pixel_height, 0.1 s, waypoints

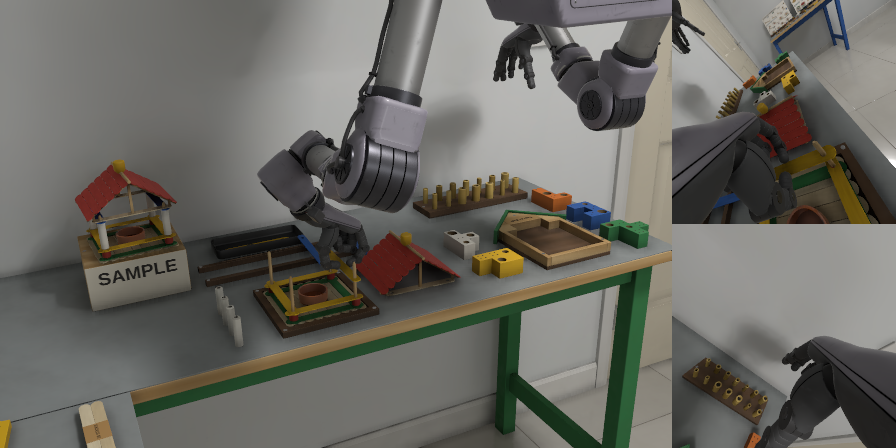R 394 311 1614, 0 100 0, -39 0 92, 96, tips 15 -12 123, 26 105 124, 5 106 125, -16 106 122, -40 102 103. L -13 564 1190, 0 100 -1, -82 0 -57, 5, tips 16 -31 108, 22 -56 110, 5 -45 64, -12 -42 58, -28 -40 52. Base. Camera 628, -2 37 93, 100 5 0

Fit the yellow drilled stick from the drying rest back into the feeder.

R514079317500500500500 L344283031501499501496t501495498i500504498m500500500r500502501l500501501 B501499500
